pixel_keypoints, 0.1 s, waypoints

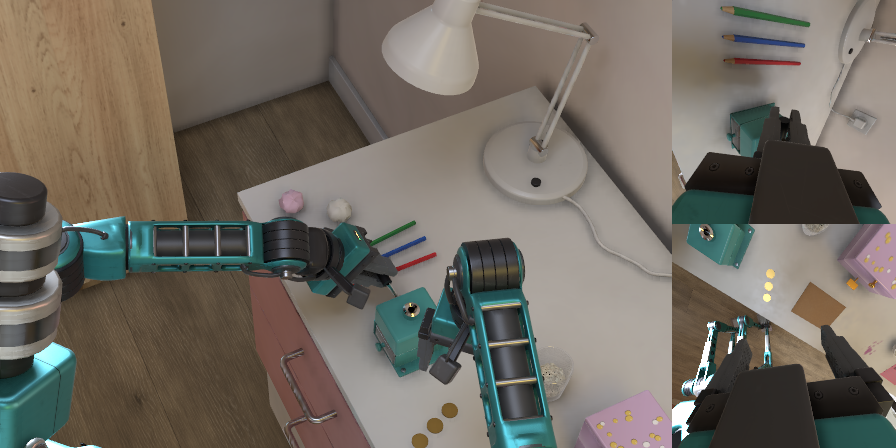R 158 173 1331, 0 60 80, 94 27 -20, 94. L 65 68 1597, 63 19 75, 65 -66 -37, 14. Camera 1411, 1 -60 -80

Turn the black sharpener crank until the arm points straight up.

R642634500 L499542501559553501545573500
